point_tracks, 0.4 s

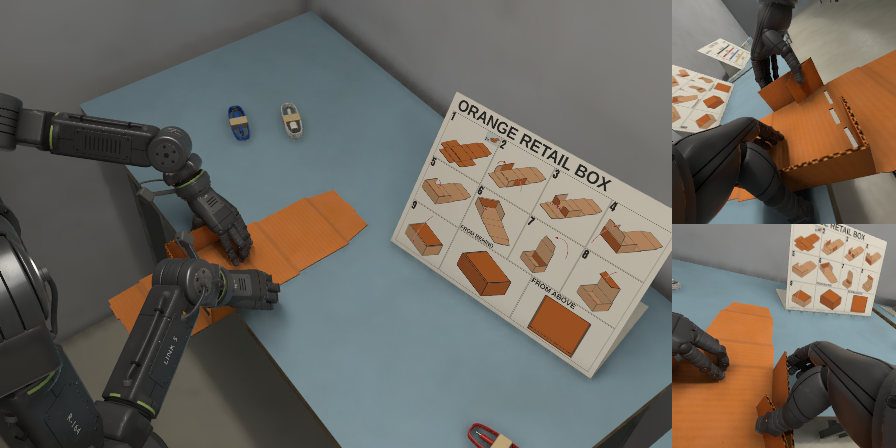R -155 112 1270, -16 29 94, 97 -11 20, 66, tips 15 0 105, 17 79 105, 4 79 106, -10 80 102, -23 79 90. L -217 44 1372, -4 70 71, -83 -42 37, 81, tips 13 7 103, 17 -88 105, 3 -91 105, -10 -90 102, -24 -88 86. Base. Camera 1878, 0 -66 -75
0: (247.0, 273.1, 1.157)
1: (217.4, 292.9, 1.262)
2: (268.4, 286.5, 1.279)
3: (0.015, 0.000, 0.105)
4: (0.017, 0.079, 0.105)
5: (0.004, 0.079, 0.106)
6: (-0.010, 0.080, 0.102)
7: (-0.023, 0.079, 0.090)
10: (210.3, 199.5, 1.286)
11: (194.6, 235.3, 1.390)
12: (237.1, 259.4, 1.353)
13: (0.013, 0.007, 0.103)
14: (0.017, -0.088, 0.105)
15: (0.003, -0.091, 0.105)
16: (-0.010, -0.090, 0.102)
17: (-0.024, -0.088, 0.086)
base: (0.000, 0.000, 0.000)

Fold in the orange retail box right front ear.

0: (245.3, 257.7, 1.130)
1: (215.5, 279.1, 1.234)
2: (266.8, 272.9, 1.252)
3: (0.012, 0.001, 0.105)
4: (0.018, 0.079, 0.105)
5: (0.004, 0.078, 0.106)
7: (-0.023, 0.081, 0.089)
10: (212.0, 203.4, 1.293)
11: (195.9, 238.9, 1.394)
12: (233.4, 261.3, 1.364)
13: (0.013, 0.006, 0.103)
14: (0.017, -0.089, 0.105)
15: (0.002, -0.078, 0.108)
17: (-0.023, -0.088, 0.086)
